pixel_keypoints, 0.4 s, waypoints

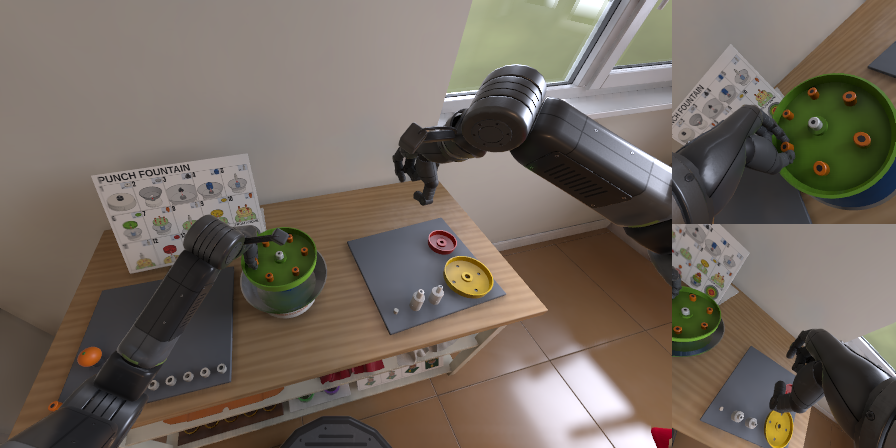R 139 -62 514, -1 69 72, -34 -68 65, 25, tips 16 19 106, 16 75 108, 6 44 75, -10 41 66, -21 39 59. L -198 88 657, 0 69 72, 15 71 -69, 4, tips 16 -34 124, 15 -61 125, 7 -45 63, -10 -43 56, -22 -42 51. Base. Head 0 46. Camera 1459, 0 -69 -72

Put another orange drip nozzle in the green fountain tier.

R587362500579462497565438504t500500500i500500500m500500500r500500500l500500500 L406502500418561496418545504t500501500i500499500m500500500r500501500l501501501 B500500500
